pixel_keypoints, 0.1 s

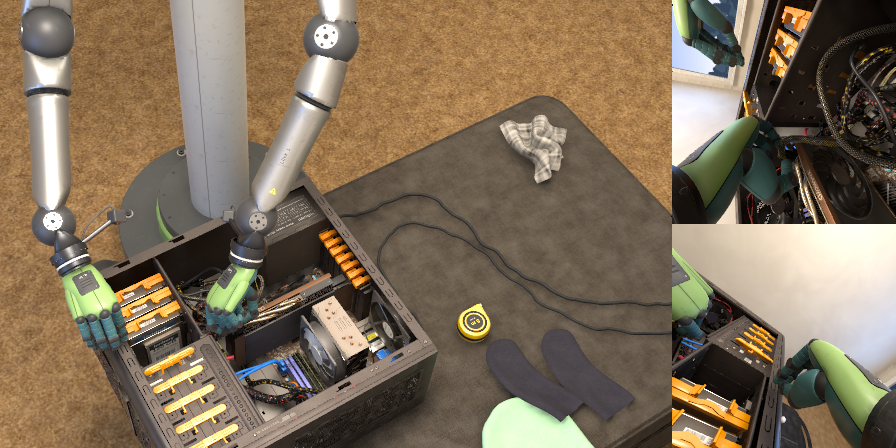R -374 195 1710, 20 82 53, 49 39 -78, 0, tips 11 46 120, 22 48 125, 3 54 126, -13 51 122, -27 53 110. L -174 192 1807, 29 82 50, 82 -48 31, 6, tips 19 -32 107, 18 -61 109, 6 -45 63, -10 -43 56, -22 -42 51. Camera 2211, 5 -57 -82

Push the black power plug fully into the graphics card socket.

R260585500t502500500i500499500m500498499r500500500l500500500 L383579500411652499402661500t500481488i504520487r500500500l500500500
